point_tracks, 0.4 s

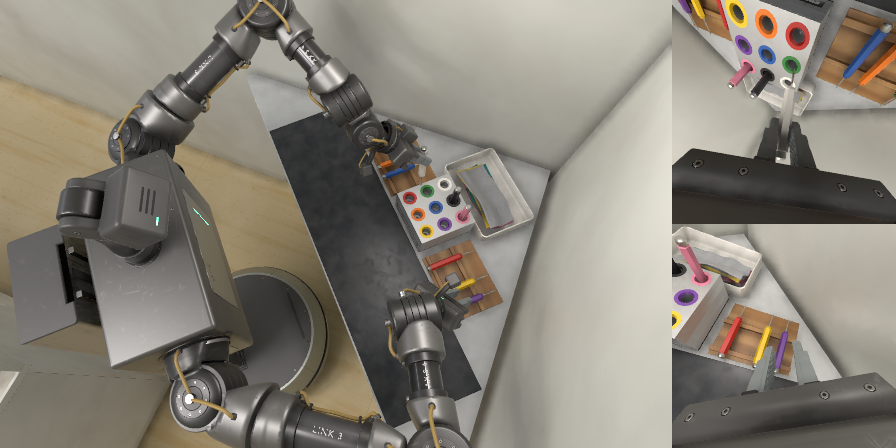R 282 168 1017, 69 -4 73, 65 48 -59, 25. L 210 -159 1073, 74 22 63, -28 -75 60, 16. Base. Camera 1969, -6 -35 -93
0: (431.2, 306.2, 0.929)
1: (451.2, 291.2, 1.030)
2: (467.3, 302.7, 1.004)
10: (389.1, 139.5, 0.997)
11: (419.6, 151.6, 1.083)
12: (425.6, 161.5, 1.062)
base: (0.000, 0.000, 0.000)

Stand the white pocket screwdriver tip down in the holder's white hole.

0: (431.8, 307.3, 0.952)
1: (453.6, 291.8, 1.049)
2: (465.9, 307.3, 1.028)
10: (410.4, 143.0, 0.990)
11: (441.9, 155.6, 1.071)
12: (444.1, 166.3, 1.058)
